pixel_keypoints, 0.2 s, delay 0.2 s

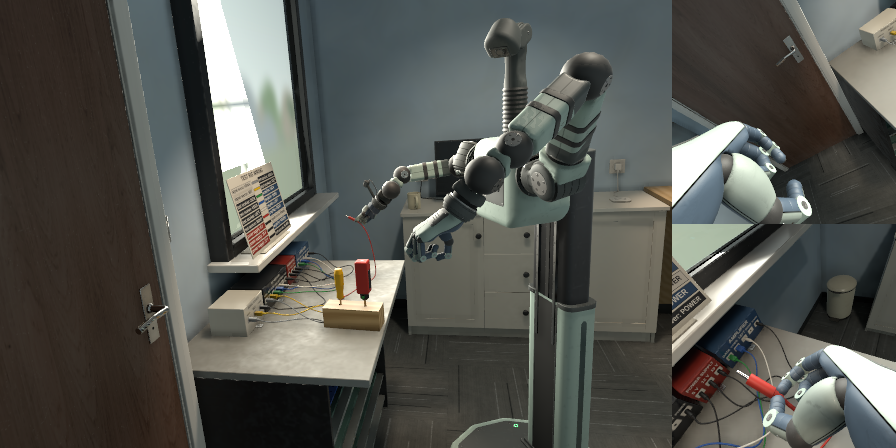R 76 -7 1969, -75 65 -7, 7 18 98, 0, tips 15 30 91, 16 45 92, 6 37 56, -8 35 50. L 185 76 975, 7 91 41, 99 -10 4, 13, tips 14 -21 91, 14 -58 92, 6 -37 62, -8 -34 56. Base. Camera 739, -8 -96 -25

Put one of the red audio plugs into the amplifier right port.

R539476505520508511520510511t500504498i501497498m500500499r500500500 L592472500601554500581557500t500500500i500500500m500501499r499500501 B500500500
